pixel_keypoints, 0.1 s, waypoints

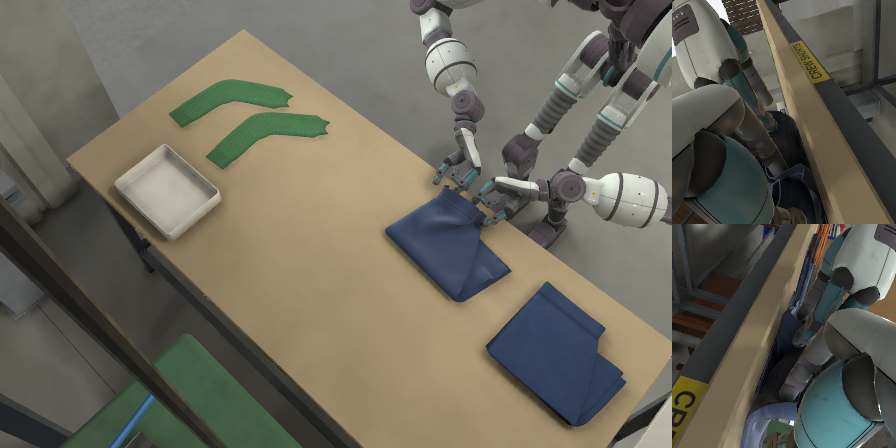R 322 -114 1927, -70 71 -2, 65 63 -43, 20, tips 21 30 153, 23 86 155, 8 54 93. L 418 -27 1880, -73 68 -1, 65 69 -30, 20, tips 22 -30 153, 22 -86 155, 9 -54 93. Base. Camera 1677, -2 -48 -88

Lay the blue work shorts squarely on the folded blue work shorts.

R640388505610426504617436506t500500500i500501500m500500500 L681434504655481505647470503t500500500i500500500m500500500
